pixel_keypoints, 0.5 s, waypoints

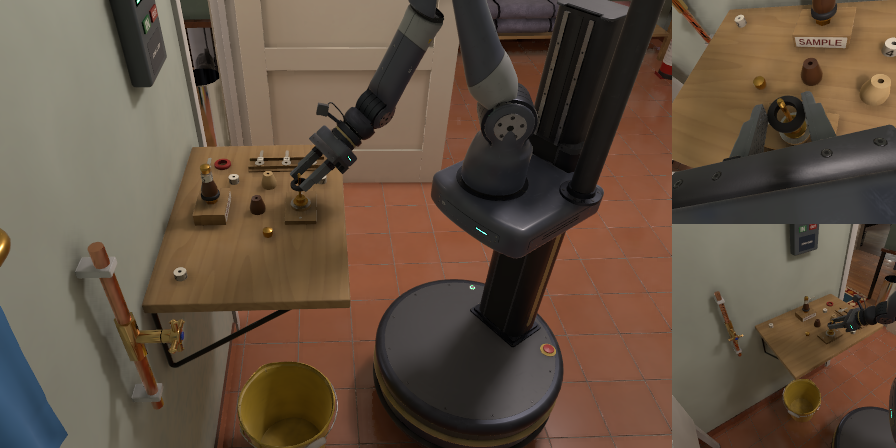R -76 -98 1199, -73 69 6, -48 -57 67, 40. Base. Camera 783, -1 -76 -65

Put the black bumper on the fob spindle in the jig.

R504390514470454516460437510 B500500500
